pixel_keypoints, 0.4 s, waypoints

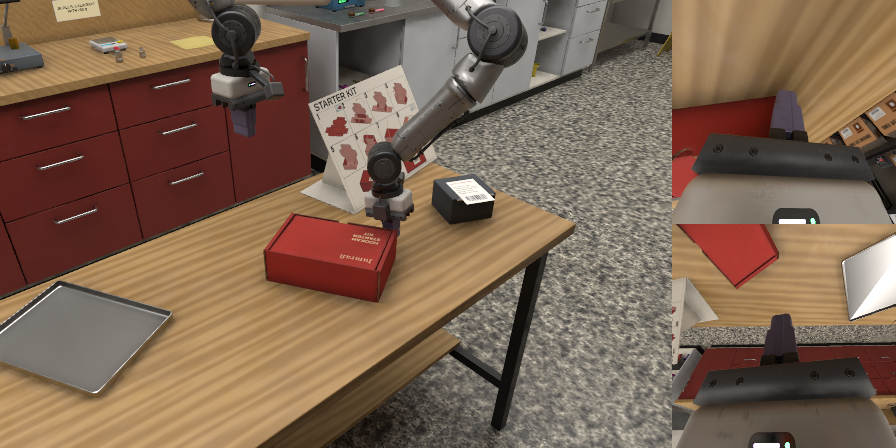R -167 -176 1010, -1 85 52, -62 41 -67, 0. L 128 22 1252, 15 88 45, 85 12 -51, 0. Base. Camera 740, 0 -85 -53

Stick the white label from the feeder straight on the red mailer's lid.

R403257500413352501403359498 L550448484560523480550519485 B500500500
